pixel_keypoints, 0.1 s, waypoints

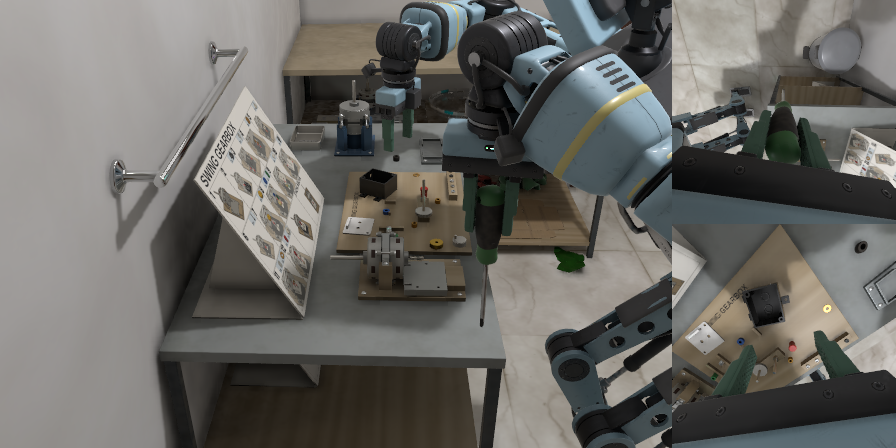R 133 -183 1451, 4 86 51, 55 -44 71, 72. L 184 -3 816, 5 86 50, -96 -10 26, 33. Base. Camera 721, -3 -86 -51

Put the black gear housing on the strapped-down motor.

R552300505541392505562369505 L658356500642494495659497505 B500500500
